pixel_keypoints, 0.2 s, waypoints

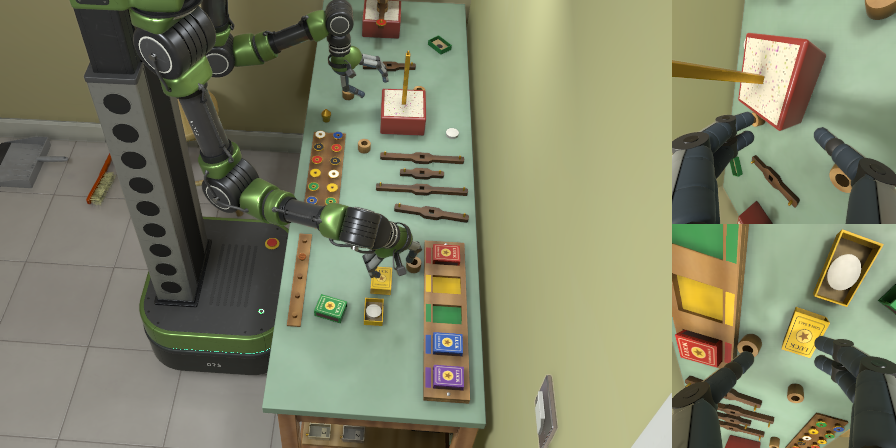R 131 93 1762, 7 48 88, -95 30 -9, 66, tips 0 -42 146, 12 41 146, -12 41 146. L 101 -392 2130, 65 48 59, -75 51 42, 65, tips 0 42 145, 12 -40 147, -12 -41 147. Base. Camera 2259, 0 -63 -77

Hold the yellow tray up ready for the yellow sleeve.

R544573475563601475523604480t500500500i500500500m500500500 L517242508530285517556271505t500500500i500500500m500500500 B500500500
